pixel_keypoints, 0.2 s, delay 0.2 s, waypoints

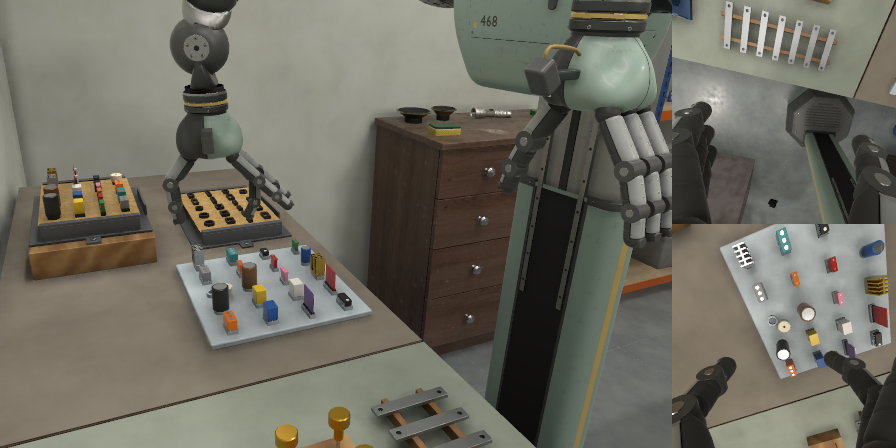R -176 -20 819, 2 93 37, 99 -8 15, 84, tips 0 -56 145, 23 103 129, 0 46 147, -23 103 129. L 223 -24 519, -3 93 36, -55 -32 77, 126, tips 0 76 145, 23 -74 147, 0 -74 147, -23 -74 147. Base. Camera 433, 3 -93 -37

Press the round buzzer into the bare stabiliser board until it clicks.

R373380510357501512406495506t500514500i500500500m500481500r500500500 L760264500672431500810498501 B500500500
